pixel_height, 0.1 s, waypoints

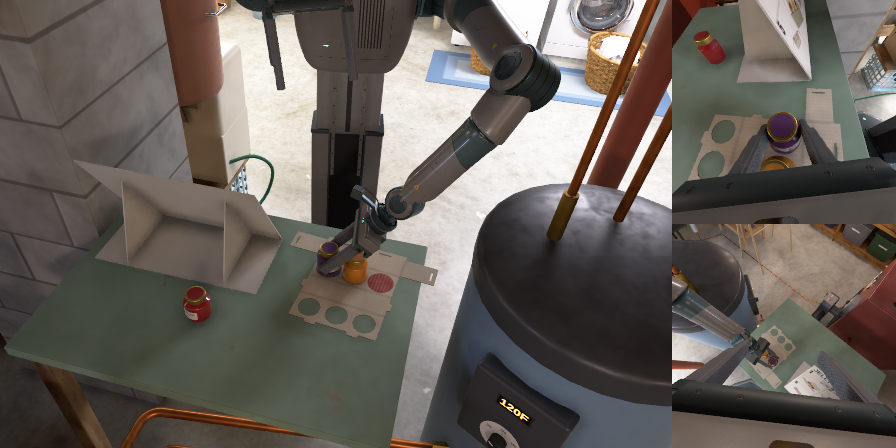R -18 448 901, 16 87 -47, -94 0 -33, 128. L 11 918 902, -63 77 7, 11 0 99, 56. Base. Camera 951, 2 67 75, 100 -3 0

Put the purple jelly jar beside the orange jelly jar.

R313084494500500500468 L327258032500500500518 B501501500
